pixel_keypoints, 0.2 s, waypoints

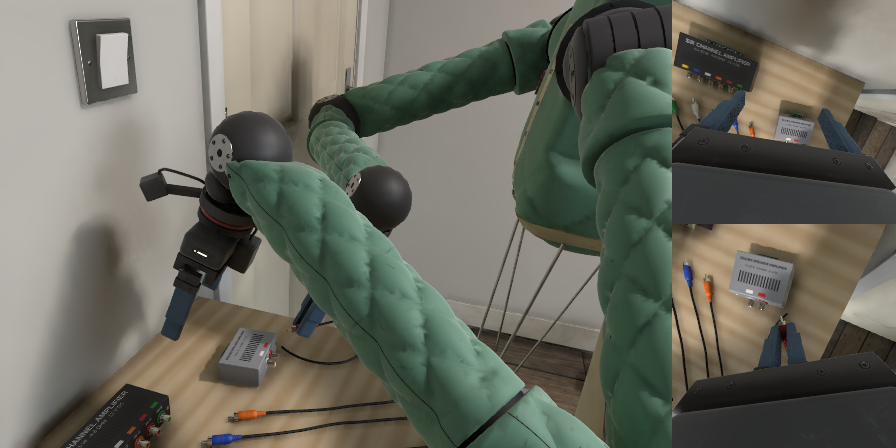R -45 142 734, -49 85 22, -30 -40 87, 10. L -173 95 632, -40 81 42, 17 -39 91, 102. Camera 473, 5 -91 -41

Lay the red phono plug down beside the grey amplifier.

R509550498469661503466649492 L389495500
